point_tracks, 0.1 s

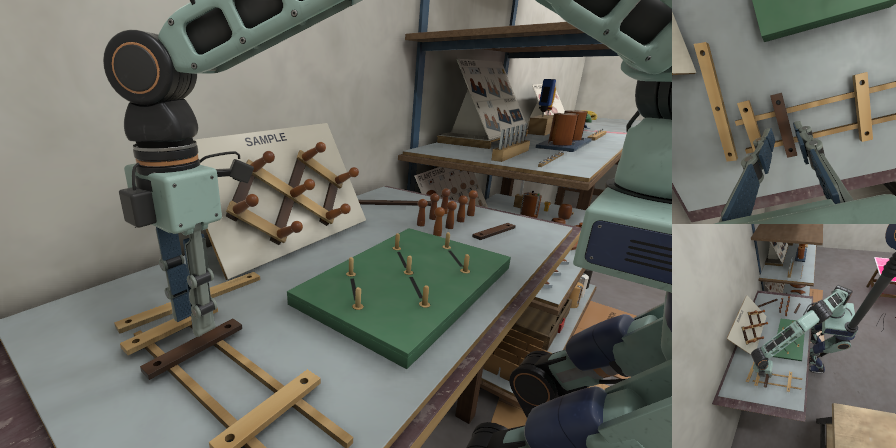R -181 107 487, 0 93 36, 76 23 -61, 36. Base. Camera 1073, 0 -93 -36
0: (176.6, 218.8, 0.444)
1: (179.3, 300.8, 0.504)
2: (203.3, 316.9, 0.470)
base: (0.000, 0.000, 0.000)

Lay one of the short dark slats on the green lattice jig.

0: (175.3, 227.7, 0.446)
1: (177.7, 308.4, 0.506)
2: (200.8, 325.4, 0.471)
